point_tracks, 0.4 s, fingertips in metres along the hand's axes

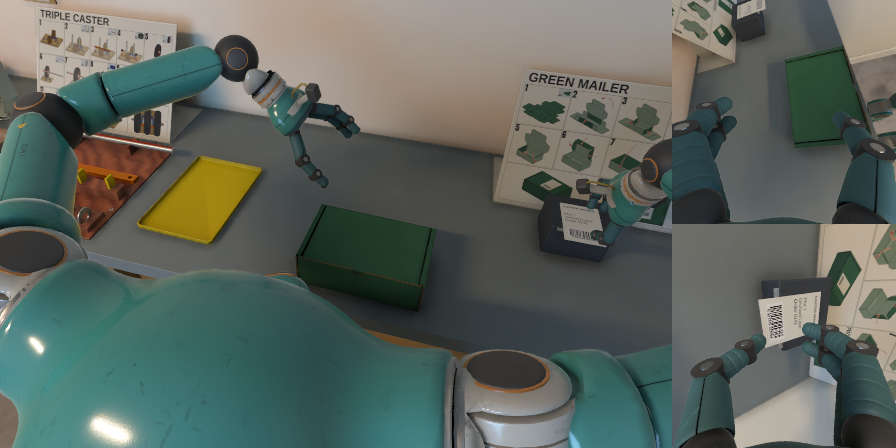R 484 -9 837, 11 31 95, 24 -93 27, 40, tips 0 -29 145, 12 28 146, -12 28 147. L 0 -129 832, 69 59 41, -40 79 -47, 111, tips 0 65 146, 12 -64 146, -12 -63 147. Base. Camera 1551, 2 -73 -68
0: (630.2, 194.4, 0.723)
1: (596.1, 233.3, 0.828)
2: (598.6, 203.3, 0.845)
3 thumb: (0.000, -0.029, 0.145)
4 index: (0.012, 0.028, 0.146)
5 middle: (-0.012, 0.028, 0.147)
10: (286.8, 106.9, 0.783)
11: (320.0, 179.1, 0.802)
12: (348.5, 127.9, 0.863)
13 thumb: (0.000, 0.065, 0.146)
14 index: (0.012, -0.064, 0.146)
15 middle: (-0.012, -0.063, 0.147)
base: (0.000, 0.000, 0.000)

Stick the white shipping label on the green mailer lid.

0: (626.0, 200.5, 0.732)
1: (592.7, 238.3, 0.837)
2: (595.3, 208.3, 0.854)
4 index: (0.012, 0.028, 0.147)
10: (286.8, 107.0, 0.783)
11: (320.0, 179.2, 0.802)
12: (348.6, 128.0, 0.863)
15 middle: (-0.012, -0.063, 0.146)
